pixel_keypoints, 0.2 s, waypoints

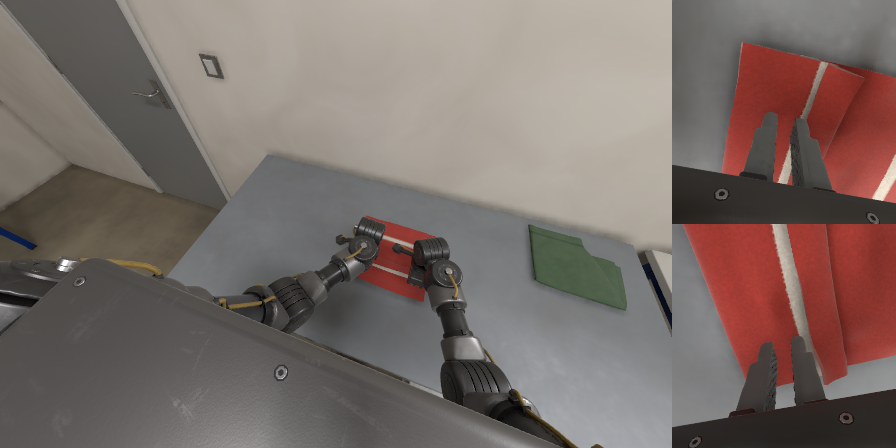R 260 187 820, 2 54 84, 38 -78 50, 14. L 92 132 859, -3 53 85, 38 -78 50, 14. Base. Head 20 54. Camera 1626, 0 -58 -81

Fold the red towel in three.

R583561513 L528534512 B500500500 E499500
